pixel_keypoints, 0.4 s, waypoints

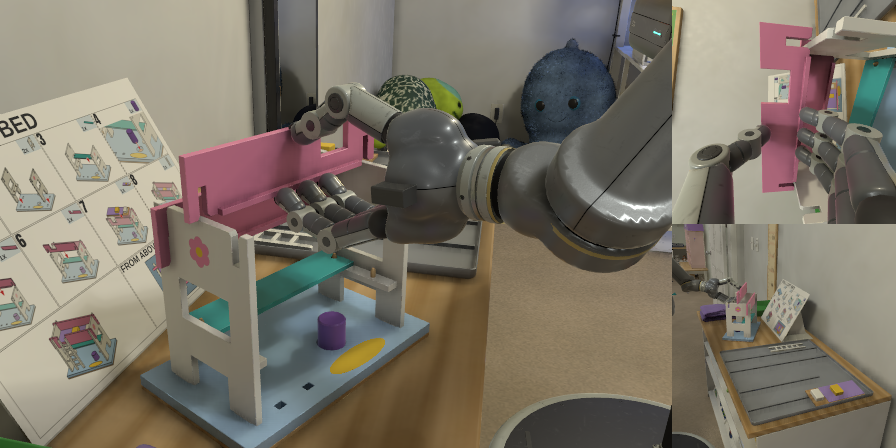R -22 -59 628, -75 -15 64, 8 95 31, 35, tips 0 -30 176, 30 28 178, 0 28 178, -30 28 178. Base. Camera 429, 1 -92 -39

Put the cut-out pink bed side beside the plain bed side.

R579440505474391508478450501t500524491i500488496m500488496r500487496
